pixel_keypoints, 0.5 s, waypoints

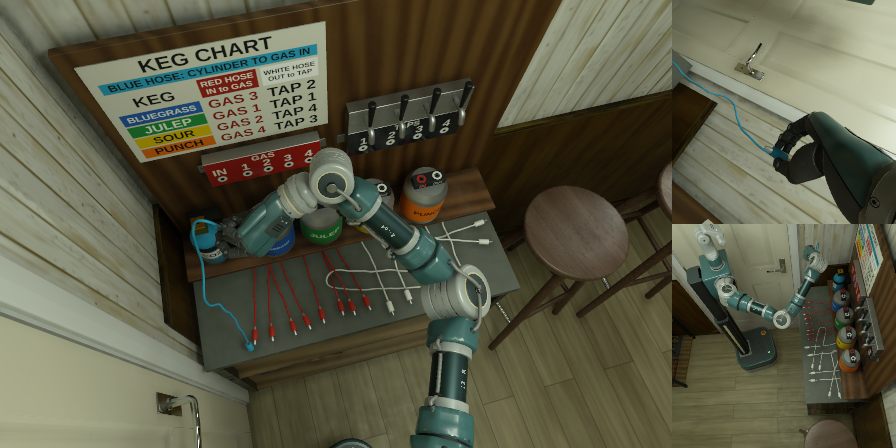R -191 10 806, -85 -9 52, -25 94 -25, 10, tips 15 35 124, 24 60 125, 7 60 125, -10 43 56, -22 41 51. Base. Camera 2057, 0 -42 -91

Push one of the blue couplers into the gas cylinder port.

R450480427397464437393481440t503526489i498486494m498489495r500499500l500500500 B500500500
